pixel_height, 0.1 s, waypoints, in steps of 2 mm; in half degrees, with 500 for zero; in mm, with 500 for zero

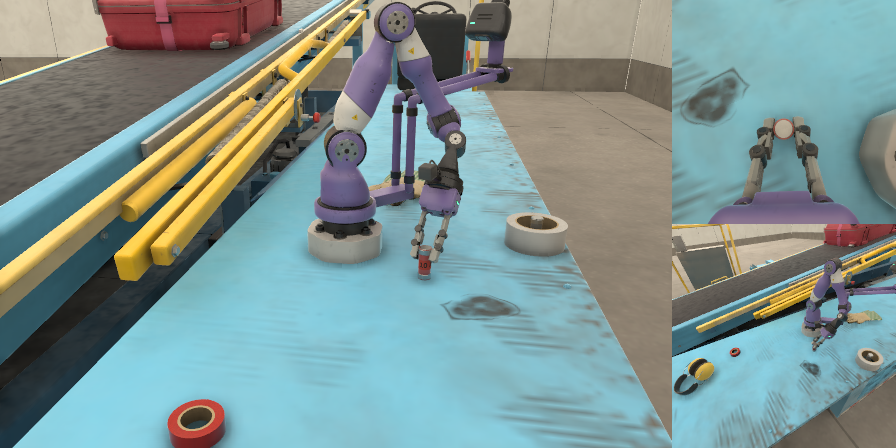R 151 387 850, -31 78 -54, -87 0 49, 21. Camera 1186, 0 36 93, 100 1 0

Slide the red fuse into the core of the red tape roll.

R426236415501500499490
